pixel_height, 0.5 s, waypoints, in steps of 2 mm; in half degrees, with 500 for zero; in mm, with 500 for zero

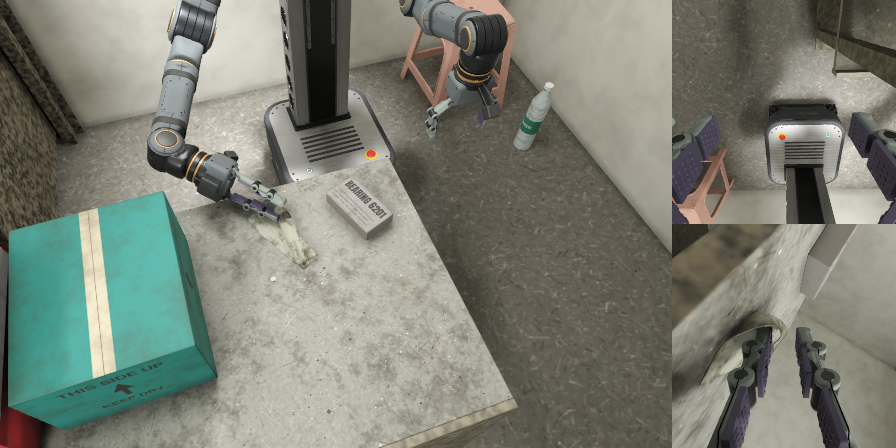R -116 776 547, 89 30 -35, 41 -86 31, 21. L 260 762 738, 0 100 0, -95 0 -32, 106. Camera 1590, 1 84 55, 100 -1 0

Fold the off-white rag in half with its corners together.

R272205407501499501479 L455128414
